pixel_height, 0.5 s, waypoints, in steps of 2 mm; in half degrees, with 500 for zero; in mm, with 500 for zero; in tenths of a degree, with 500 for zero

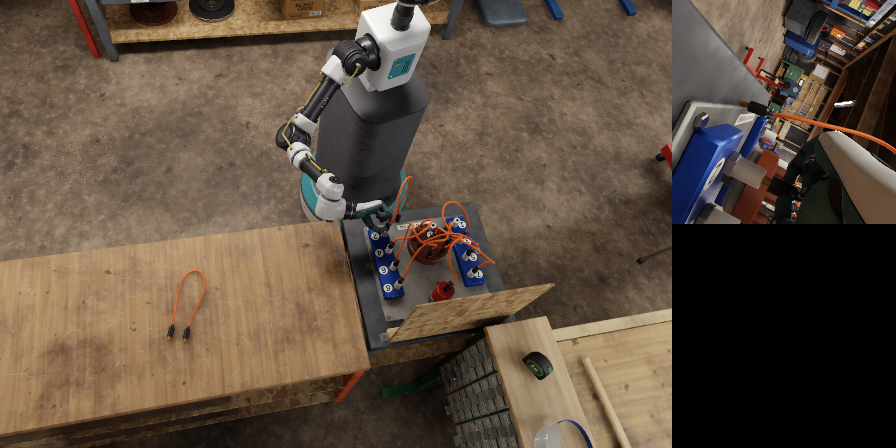R 320 1435 718, 75 25 -61, 63 -1 77, 2, tips 17 36 106, 18 60 107, 6 45 63, -10 43 56, -22 42 51. Base. Camera 2387, 9 89 45, 100 -10 0

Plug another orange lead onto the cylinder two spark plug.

R388229471502500500498t505525485i509468470m500500500r500500500l500500500 B500500500
